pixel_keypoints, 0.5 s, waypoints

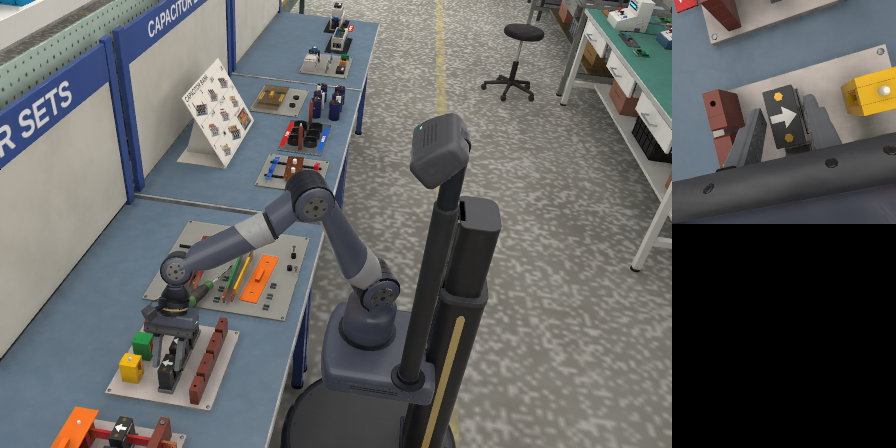R -386 319 1339, -14 98 11, -99 -15 6, 40. Base. Camera 1945, 8 -81 -58

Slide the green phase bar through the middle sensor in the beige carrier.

R348578520353653528336648527 B500500500
